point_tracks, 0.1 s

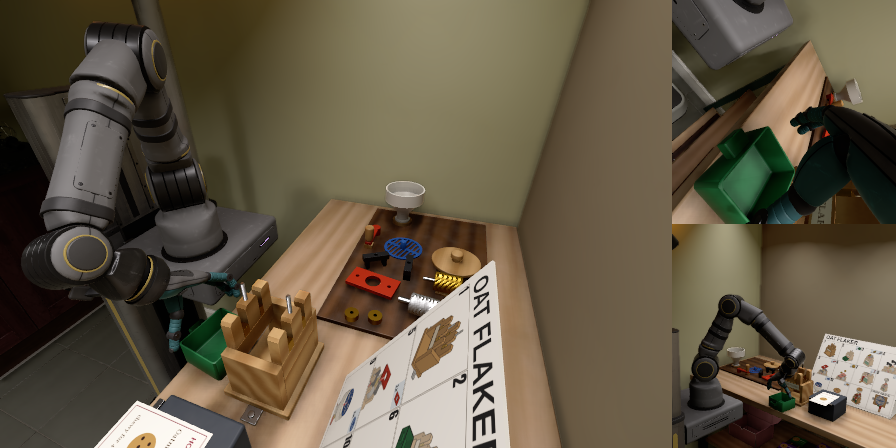R -207 153 505, 25 88 40, 43 -47 77, 81, tips 13 -22 97, 18 100 97, 3 101 99. Base. Camera 453, -2 -86 -51
0: (171.7, 255.2, 0.457)
1: (180.8, 341.8, 0.466)
2: (227.8, 297.5, 0.544)
3: (0.013, -0.022, 0.097)
4: (0.018, 0.100, 0.097)
5: (0.003, 0.101, 0.099)
base: (0.000, 0.000, 0.000)

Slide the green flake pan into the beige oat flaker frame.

0: (174.2, 260.9, 0.462)
1: (182.1, 346.3, 0.472)
2: (229.6, 302.0, 0.548)
3: (0.013, -0.017, 0.100)
4: (0.018, 0.095, 0.101)
5: (0.003, 0.096, 0.102)
